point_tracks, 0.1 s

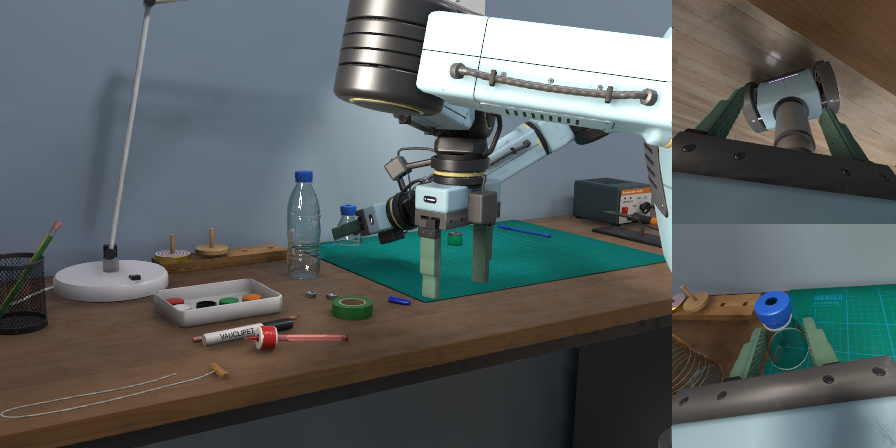R 23 12 1592, -71 25 66, 66 -12 75, 45. L 148 68 1044, 0 98 20, 70 -14 70, 90. Camera 382, 1 -98 -20
0: (395.8, 213.0, 1.513)
1: (335.9, 231.6, 1.568)
2: (358.4, 227.2, 1.617)
10: (458.5, 181.9, 1.021)
11: (481.6, 270.8, 1.083)
12: (427.8, 287.4, 1.006)

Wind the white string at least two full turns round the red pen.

0: (386.6, 216.3, 1.546)
1: (331.8, 233.3, 1.612)
2: (353.9, 229.7, 1.653)
10: (458.4, 181.9, 1.021)
11: (481.5, 270.8, 1.083)
12: (427.7, 287.4, 1.006)
